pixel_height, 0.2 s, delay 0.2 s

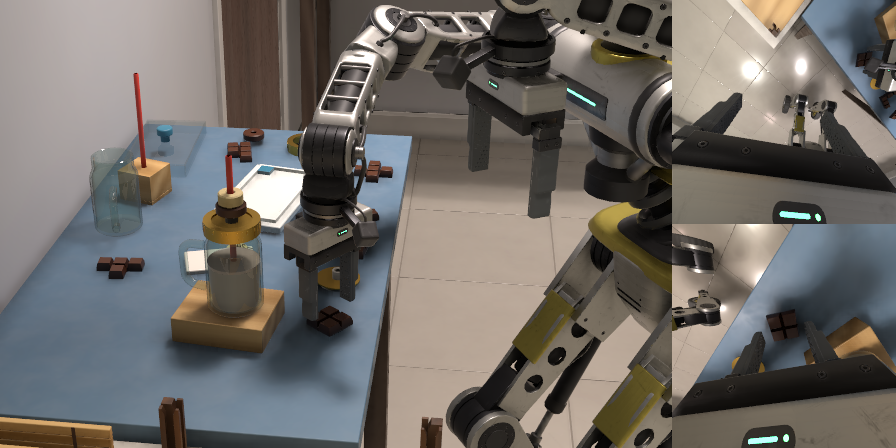R -10 724 1208, 0 100 0, -71 0 -71, 56. L 173 466 1011, 0 100 0, -38 0 92, 110. Base. Camera 762, 0 45 89, 100 0 0

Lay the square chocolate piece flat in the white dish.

R328307025500501500501 B500500500
